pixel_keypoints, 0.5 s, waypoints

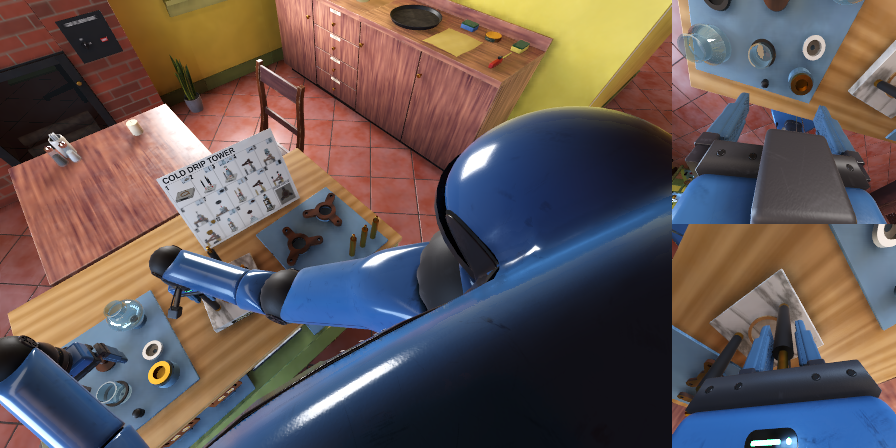R -381 210 851, 1 55 83, -99 14 -9, 32. L -539 345 661, 0 55 83, 65 -64 42, 94. Base. Head -40 56. Camera 964, 0 -55 -83

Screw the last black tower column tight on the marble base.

R352582500374594513364618486 L221714500 B500500500
